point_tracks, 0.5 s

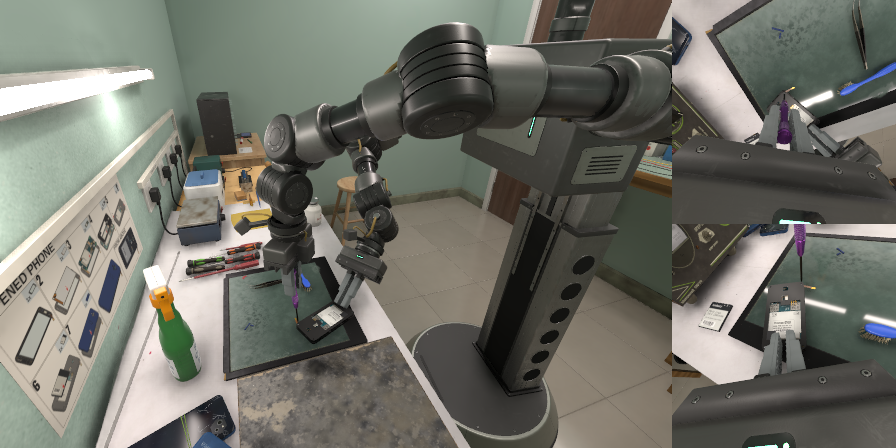R 15 178 705, -47 85 -25, -79 -29 54, 8. L -86 124 611, 0 88 48, 33 -45 83, 15. Camera 521, 0 -88 -48
0: (364.8, 254.6, 0.734)
1: (346.4, 302.3, 0.697)
2: (336.7, 297.2, 0.712)
10: (287.5, 233.5, 0.554)
11: (295.8, 279.6, 0.626)
12: (287.9, 290.4, 0.597)

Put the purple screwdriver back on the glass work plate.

0: (364.6, 255.4, 0.735)
1: (346.5, 303.3, 0.699)
2: (336.5, 298.0, 0.714)
10: (288.5, 233.9, 0.550)
11: (289.7, 283.5, 0.613)
12: (296.3, 288.0, 0.601)
